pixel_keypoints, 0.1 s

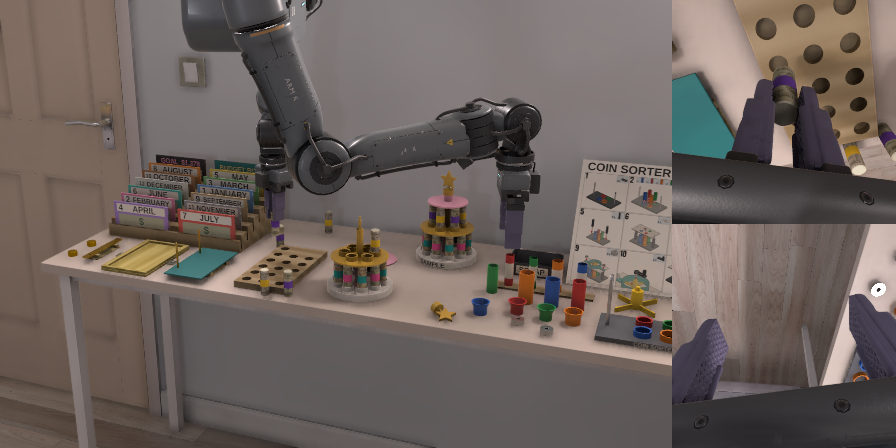R 318 15 1608, 1 95 32, 9 -32 94, 94. L -152 -24 2194, 1 95 32, 64 24 -73, 19. Base. Camera 824, -1 -95 -32

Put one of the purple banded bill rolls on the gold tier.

R676416500 L442413494446485495440480494 B500500500
